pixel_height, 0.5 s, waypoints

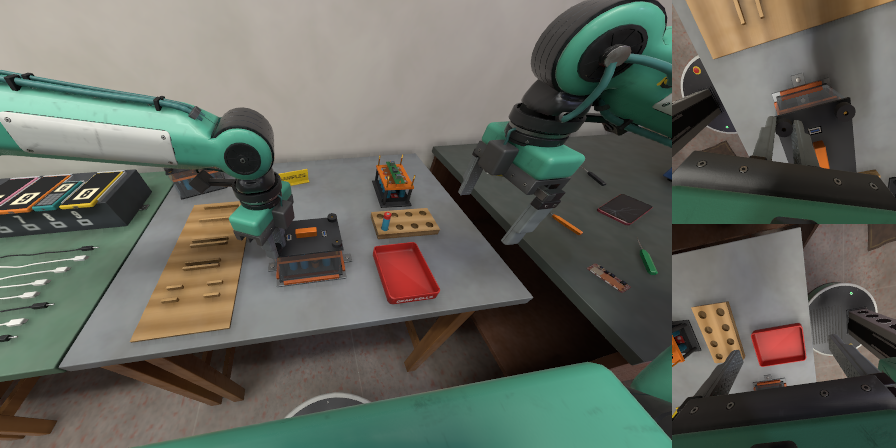R 247 241 276, 0 100 0, 14 -1 -99, 110. L -117 339 278, 0 100 0, 31 0 95, 21. Base. Head -8 45. Camera 456, 0 71 71, 100 0 0

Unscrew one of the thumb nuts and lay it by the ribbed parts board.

R486209215 L275246117500503499515 B500500500 E501500
